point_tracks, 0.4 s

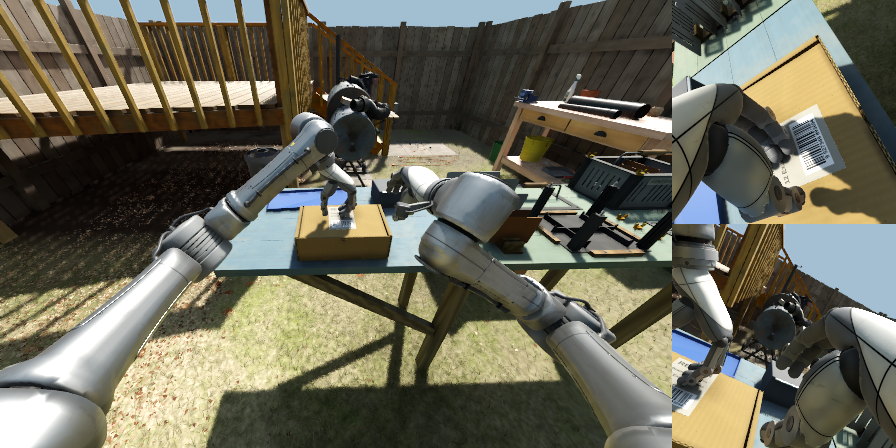R 139 -51 530, -18 37 91, 3 -93 38, 56, tips 13 15 134, 25 87 135, 7 88 136, -12 88 132. L -5 -33 651, -24 78 57, -95 -7 -30, 34, tips 14 -26 134, 24 -75 135, 6 -76 135, -11 -76 131. Base. Head 0 36. Camera 459, 0 -81 -58
0: (420.6, 172.4, 0.421)
1: (394.8, 216.2, 0.516)
2: (392.5, 187.6, 0.545)
3: (0.013, 0.015, 0.134)
4: (0.025, 0.087, 0.135)
5: (0.007, 0.088, 0.136)
6: (-0.012, 0.088, 0.132)
10: (344.3, 174.2, 0.582)
11: (324.5, 210.9, 0.643)
12: (342.1, 212.4, 0.659)
13: (0.014, -0.026, 0.134)
14: (0.024, -0.075, 0.135)
15: (0.006, -0.076, 0.135)
16: (-0.011, -0.076, 0.131)
base: (0.000, 0.000, 0.000)
head: (-0.001, 0.620)

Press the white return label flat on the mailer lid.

0: (421.5, 172.1, 0.420)
1: (396.2, 222.6, 0.509)
2: (392.9, 181.5, 0.551)
3: (0.010, -0.003, 0.134)
4: (0.025, 0.105, 0.136)
5: (0.007, 0.105, 0.136)
6: (-0.012, 0.106, 0.132)
10: (343.2, 176.4, 0.587)
11: (323.3, 212.6, 0.647)
12: (341.0, 214.3, 0.664)
14: (0.025, -0.076, 0.135)
15: (0.006, -0.076, 0.136)
head: (-0.002, 0.621)
